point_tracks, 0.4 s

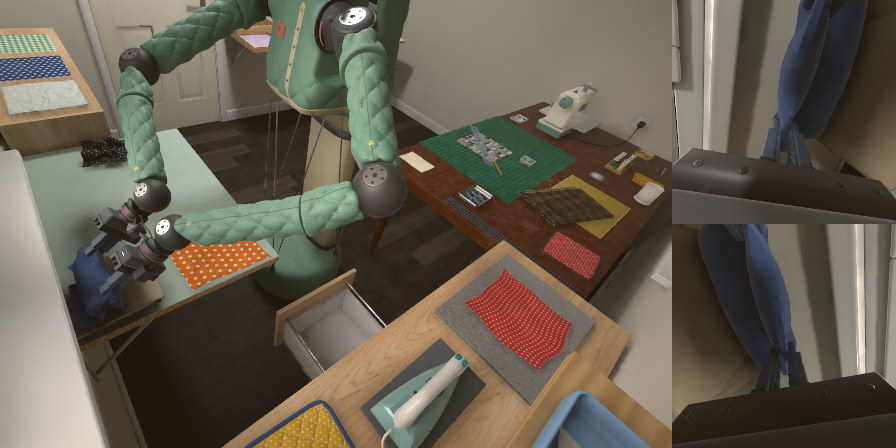R -631 74 875, -70 71 -7, -32 -40 -86, 11. L -546 158 807, -75 66 -3, 29 37 88, 10. Base. Camera 1663, 16 -71 -69
0: (127.2, 218.8, 0.883)
1: (98.5, 253.4, 0.888)
2: (87.4, 249.6, 0.862)
10: (146.2, 255.6, 0.811)
11: (113.4, 290.0, 0.821)
12: (102.4, 287.6, 0.794)
base: (0.000, 0.000, 0.000)

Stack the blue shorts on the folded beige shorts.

0: (139.0, 219.5, 0.908)
1: (109.9, 252.8, 0.910)
2: (100.9, 249.5, 0.887)
10: (158.7, 255.3, 0.835)
11: (125.6, 288.6, 0.842)
12: (116.7, 286.4, 0.819)
